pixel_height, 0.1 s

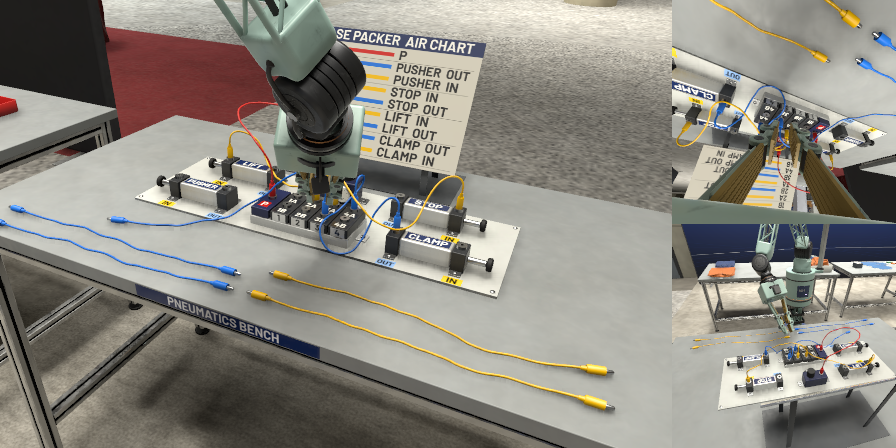R -14 428 873, 0 74 67, -100 -7 7, 21. Camera 567, 1 49 87, 100 -3 0

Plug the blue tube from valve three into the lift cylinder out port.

R303184156489511513500
